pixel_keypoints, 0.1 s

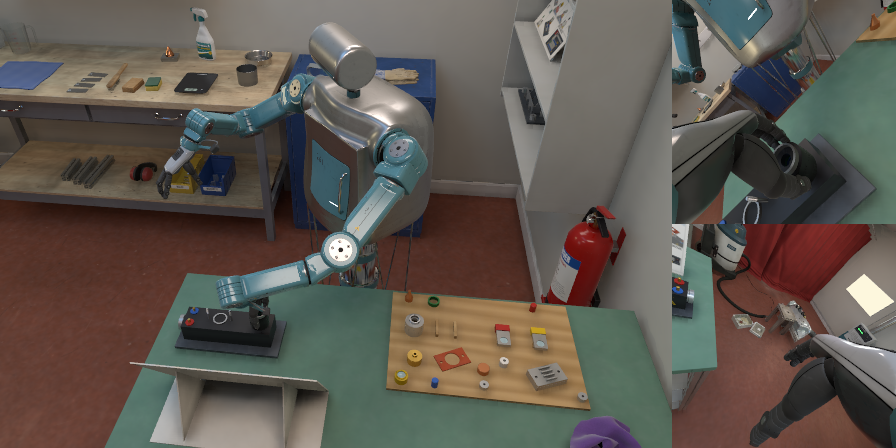R -489 -113 1772, 1 77 64, -83 37 -43, 96, tips 15 -12 123, 21 106 124, 4 106 125. L -215 251 1548, 1 77 64, -19 63 -75, 53, tips 21 -12 125, 24 -81 125, 5 -81 126. Base. Camera 1283, -1 -77 -64

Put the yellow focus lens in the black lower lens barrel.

R339398500 L418588500418650498427617502t496501500i500499500m501499500 B500500500
